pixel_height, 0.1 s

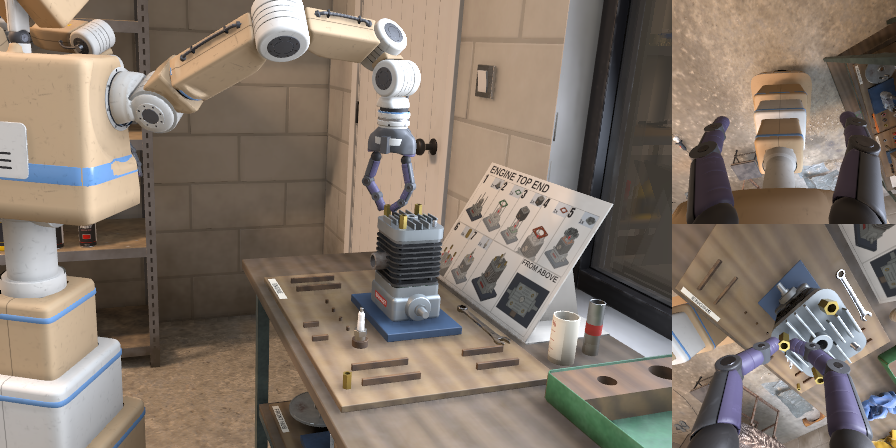R 111 294 1221, 0 100 1, 89 1 -45, 8, tips 0 -12 146, 0 13 146. L -534 316 1562, 0 100 0, 98 0 -18, 126, tips 0 75 146, 0 -74 147. Base. Camera 529, 1 27 96, 100 -4 0

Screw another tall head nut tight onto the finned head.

R387202237499463499502t500498500i500503500 L108168212 B500500500
